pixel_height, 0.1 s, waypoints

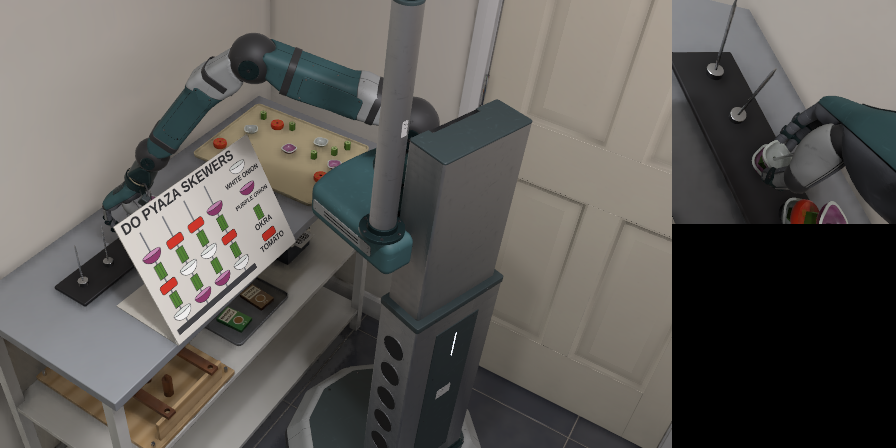R -437 1276 1404, 15 99 -2, -98 16 14, 33, tips 15 21 124, 21 69 126, 4 70 125. Base. Camera 1345, 3 66 75, 100 -5 0

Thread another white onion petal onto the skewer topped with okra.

R127227073500500500507t500495500i500504500m500505500 B500500500
